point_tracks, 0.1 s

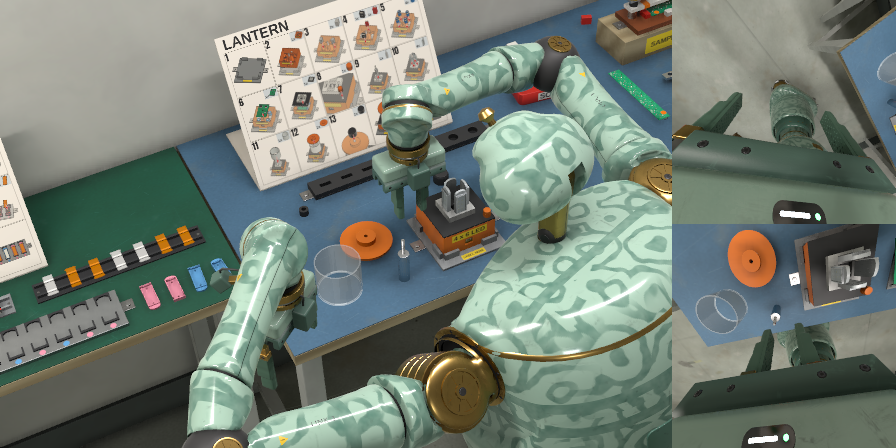R 124 -30 1875, 7 70 71, 91 -34 25, 30. L -66 180 1605, 7 70 71, 46 -65 60, 110. Base. Camera 1471, -7 -71 -71
0: (407.5, 151.6, 1.790)
1: (395.9, 210.3, 1.869)
2: (422.7, 200.1, 1.882)
10: (279.9, 293.5, 1.520)
11: (310.1, 316.7, 1.644)
12: (266.6, 382.2, 1.566)
base: (0.000, 0.000, 0.000)

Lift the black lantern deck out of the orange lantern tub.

0: (427.0, 133.7, 1.811)
1: (409.8, 194.4, 1.887)
2: (445.9, 180.7, 1.905)
10: (280.3, 293.0, 1.520)
11: (310.5, 316.3, 1.644)
12: (266.9, 381.8, 1.566)
